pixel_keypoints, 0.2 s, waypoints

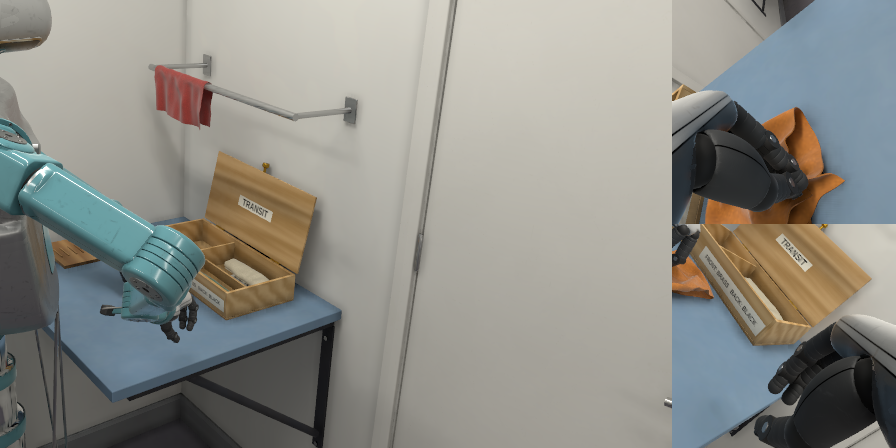R -326 223 1496, 2 77 64, 34 -61 72, 21, tips 15 28 124, 21 65 125, 4 65 125. L -499 185 1776, -10 93 36, -88 -25 41, 0, tips 12 -44 124, 21 -43 122, 5 -53 125. Base. Camera 1675, 9 -93 -36

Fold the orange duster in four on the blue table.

R335597500339670498350645501t500500500i500500500m500500500 L300538499297602499303606499t509464479i498516490m500514493 B500500500
